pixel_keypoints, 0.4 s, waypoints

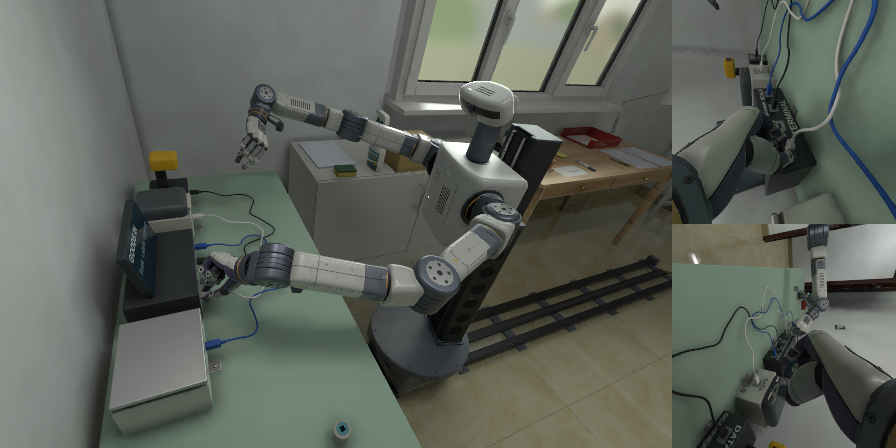R -287 -188 1009, -64 77 2, 61 52 -60, 17, tips 15 24 124, 15 69 125, 7 43 74, -10 40 66, -21 40 59. L -286 153 738, -73 66 17, 37 59 -72, 1, tips 18 -37 124, 16 -61 126, 7 -45 63, -11 -43 57, -22 -42 51. Base. Camera 638, 11 -81 -58

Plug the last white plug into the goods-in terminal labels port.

R430362500403405497407411503t500500500i500499501m500500500r500500500l500500500 L408550501372605503372599496t501467483i506537481m500501500r501500499l501500500 B500500500
